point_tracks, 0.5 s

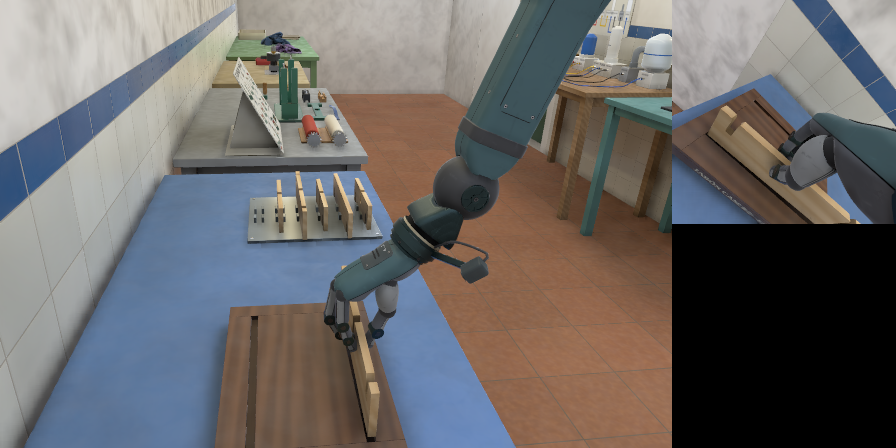R 30 149 685, -6 90 44, -99 0 -13, 5, tips 15 36 124, 21 56 125, 4 56 125. Base. Camera 507, 2 -91 -41
0: (366.2, 257.8, 0.633)
1: (367.8, 337.9, 0.687)
2: (349.0, 338.5, 0.684)
3: (0.015, 0.036, 0.124)
4: (0.021, 0.056, 0.125)
5: (0.004, 0.056, 0.125)
base: (0.000, 0.000, 0.000)

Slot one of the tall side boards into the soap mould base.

0: (366.5, 264.1, 0.636)
1: (365.6, 343.4, 0.690)
2: (350.4, 343.8, 0.687)
3: (0.017, 0.052, 0.118)
4: (0.020, 0.044, 0.120)
5: (0.004, 0.050, 0.122)
